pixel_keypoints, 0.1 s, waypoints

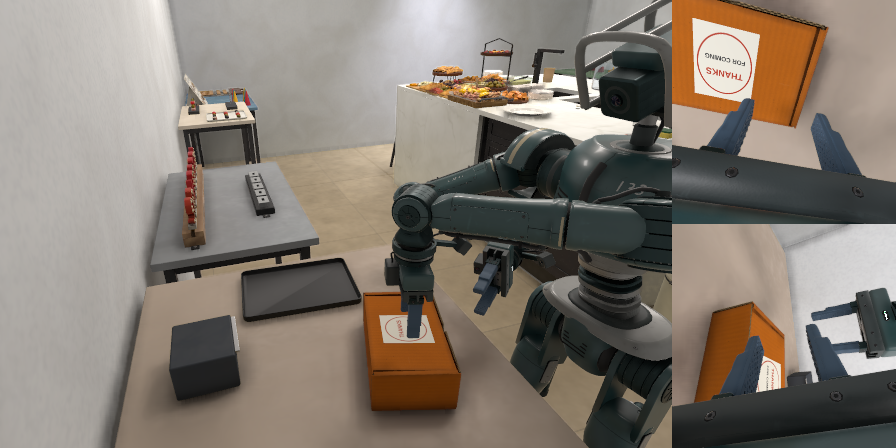R 278 143 803, -58 55 -60, -21 -81 -54, 45. L 129 163 731, 3 90 44, 0 44 -90, 60. Base. Camera 657, -3 -90 -44

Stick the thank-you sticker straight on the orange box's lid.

done
